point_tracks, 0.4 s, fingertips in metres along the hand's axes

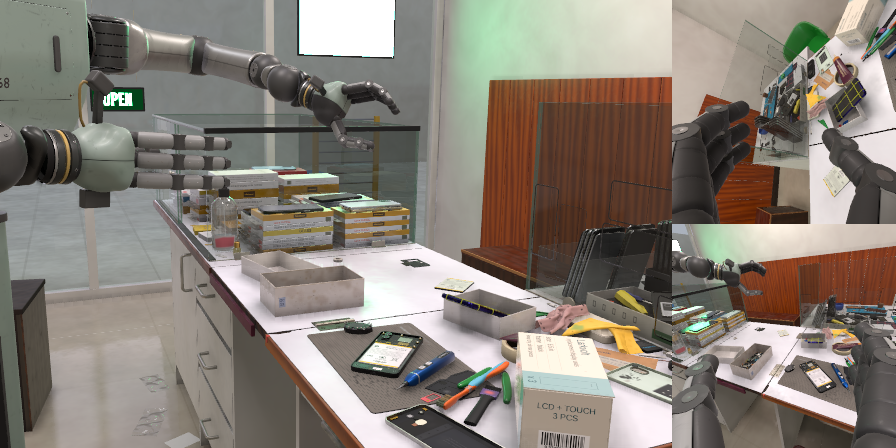R -196 -84 827, 67 -7 74, 74 15 -66, 126, tips 0 -75 145, 23 74 147, 0 74 147, -23 74 147. L 82 -195 1260, 80 42 -42, -48 88 -4, 71, tips 0 47 145, 23 -41 147, 0 -41 147, -23 -41 147. Camera 417, 1 -98 -20
0: (90.8, 156.2, 0.739)
1: (148.7, 152.1, 0.875)
2: (216.0, 162.2, 0.779)
3 thumb: (0.000, -0.075, 0.145)
4 index: (0.023, 0.074, 0.147)
5 middle: (0.000, 0.074, 0.147)
6 ring: (-0.023, 0.074, 0.147)
10: (327.8, 101.0, 1.310)
11: (366.2, 142.8, 1.258)
12: (388.6, 101.9, 1.262)
13 thumb: (0.000, 0.047, 0.145)
14 index: (0.023, -0.041, 0.147)
15 middle: (0.000, -0.041, 0.147)
16 ring: (-0.023, -0.041, 0.147)

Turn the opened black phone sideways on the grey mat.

0: (91.0, 156.4, 0.739)
1: (148.9, 152.2, 0.875)
2: (216.2, 162.2, 0.779)
10: (326.7, 132.9, 1.232)
11: (377.4, 175.6, 1.209)
12: (393.1, 132.3, 1.197)
13 thumb: (0.000, 0.044, 0.145)
14 index: (0.023, -0.038, 0.147)
15 middle: (0.000, -0.038, 0.147)
16 ring: (-0.023, -0.038, 0.147)
